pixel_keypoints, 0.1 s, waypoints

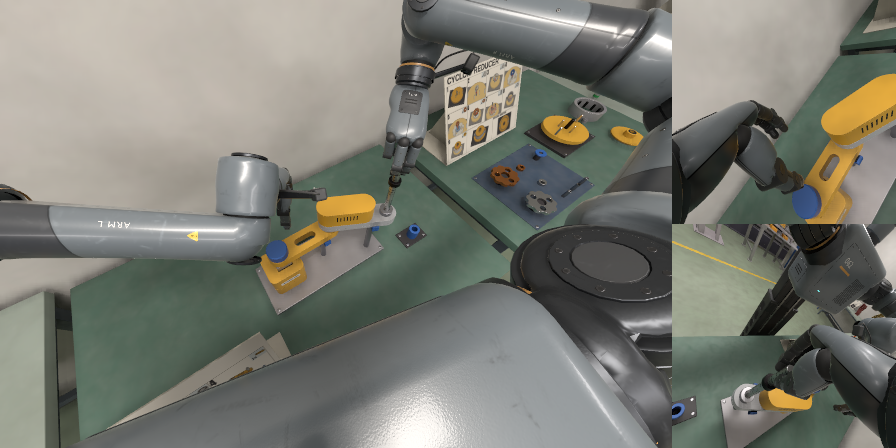R 133 -121 486, -2 56 83, -24 80 -55, 6, tips 16 37 123, 25 58 125, 6 60 124, -14 42 57. L -110 -37 522, 1 53 85, 16 84 -52, 69, tips 16 -4 123, 27 -89 125, 6 -89 124, -13 -40 67. Base. Camera 711, 0 -53 -85

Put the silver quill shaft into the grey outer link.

R580334519563410514562420521t504525490i499486495m500488495r500500500 L436413499450501498448448503t500500500i500500500m500499500r500500500 B500500500
